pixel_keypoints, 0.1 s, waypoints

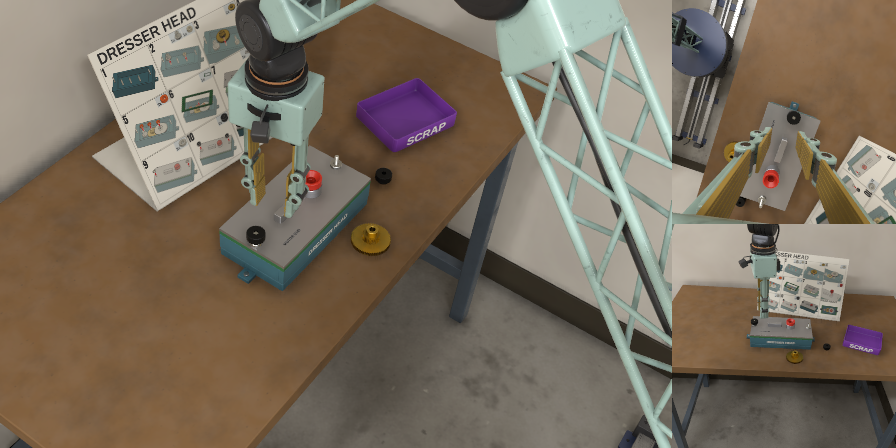R -98 -47 1499, -6 66 75, -92 -33 22, 48. Camera 1249, 7 -67 -74

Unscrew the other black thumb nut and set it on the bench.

R427394497441490493411458501
